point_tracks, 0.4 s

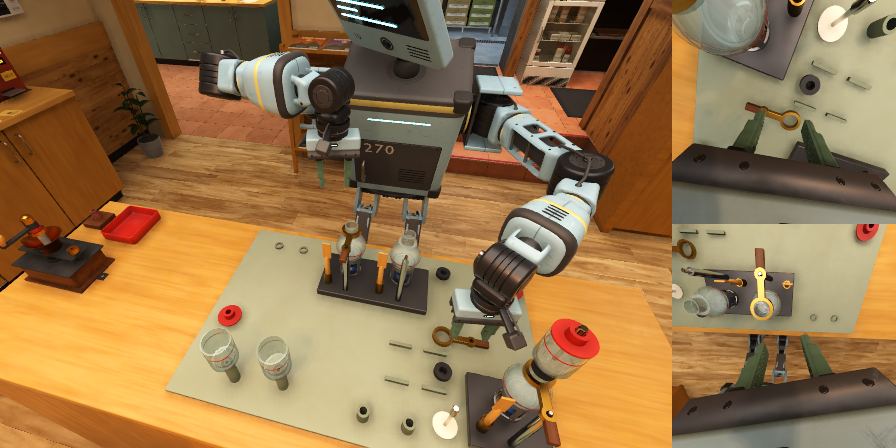R -4 -99 755, 2 74 67, -100 3 -1, 46. L 278 226 672, 1 73 69, -100 -6 8, 52. Base. Camera 750, -1 -73 -68
0: (332.1, 132.6, 0.674)
1: (347.7, 179.9, 0.755)
2: (319.2, 180.8, 0.755)
10: (487.0, 299.5, 0.590)
11: (451.3, 330.7, 0.675)
12: (486.8, 333.6, 0.670)
base: (0.000, 0.000, 0.000)

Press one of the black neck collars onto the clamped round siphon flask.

0: (291.1, 123.1, 0.698)
1: (310.4, 170.0, 0.779)
2: (282.8, 170.9, 0.778)
10: (463.4, 330.9, 0.599)
11: (431.4, 359.8, 0.681)
12: (465.5, 359.5, 0.681)
